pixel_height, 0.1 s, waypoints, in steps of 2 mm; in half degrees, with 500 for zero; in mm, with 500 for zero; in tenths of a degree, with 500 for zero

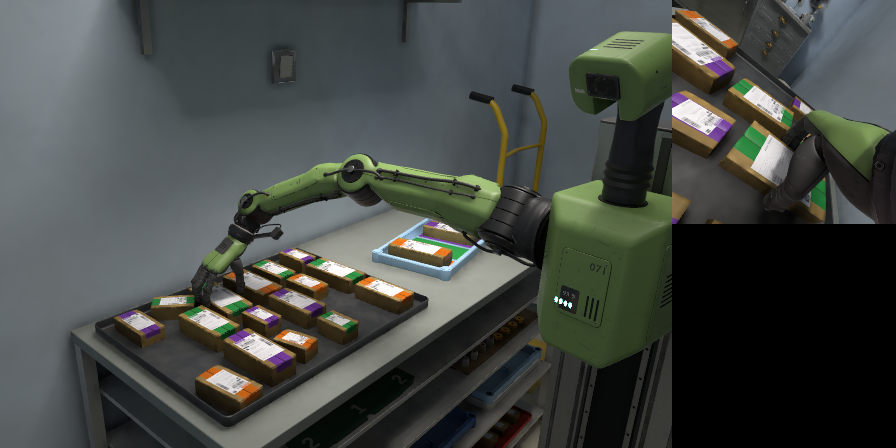R -255 632 1242, -6 100 6, -72 0 -70, 80, tips 15 -1 125, 21 94 125, 4 94 125, -13 95 122. Base. Camera 1438, 1 34 94, 100 -2 0

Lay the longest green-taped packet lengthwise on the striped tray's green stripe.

R222297400501500502501t500501500i500500500m500500500r500500500 B500500500
